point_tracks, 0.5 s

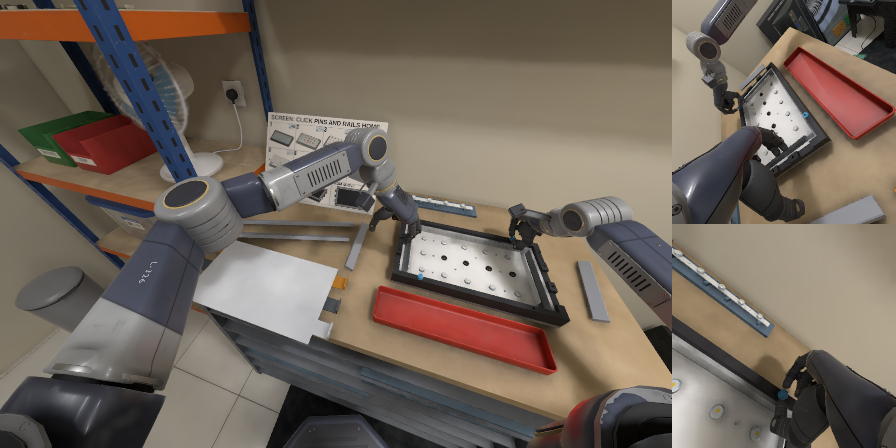R 504 47 641, 3 69 73, 33 -69 64, 9, tips 17 29 107, 19 62 108, 6 44 66, -10 42 59, -21 40 54. L 136 23 568, -12 59 80, -95 -30 8, 70, tips 14 -4 125, 23 -89 125, 6 -89 125, -10 -40 66, -22 -39 60. Base. Camera 512, 0 -73 -68
0: (537.8, 208.6, 0.553)
1: (512.2, 243.1, 0.631)
2: (510.4, 235.6, 0.650)
3: (0.017, 0.029, 0.107)
4: (0.019, 0.062, 0.108)
5: (0.006, 0.044, 0.066)
6: (-0.010, 0.042, 0.059)
7: (-0.021, 0.040, 0.054)
10: (406.2, 200.1, 0.472)
11: (371.3, 226.6, 0.571)
12: (405.9, 237.3, 0.564)
13: (0.014, -0.004, 0.125)
14: (0.023, -0.089, 0.125)
15: (0.006, -0.089, 0.125)
16: (-0.010, -0.040, 0.066)
17: (-0.022, -0.039, 0.060)
base: (0.000, 0.000, 0.000)

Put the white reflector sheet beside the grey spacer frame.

0: (542.4, 203.4, 0.541)
1: (515.8, 239.3, 0.619)
2: (513.6, 231.7, 0.638)
3: (0.017, 0.030, 0.107)
4: (0.018, 0.064, 0.109)
5: (0.006, 0.044, 0.073)
6: (-0.010, 0.042, 0.062)
7: (-0.021, 0.040, 0.058)
10: (406.7, 199.9, 0.472)
11: (371.8, 226.4, 0.571)
12: (406.3, 237.1, 0.564)
16: (-0.010, -0.040, 0.065)
17: (-0.021, -0.039, 0.060)
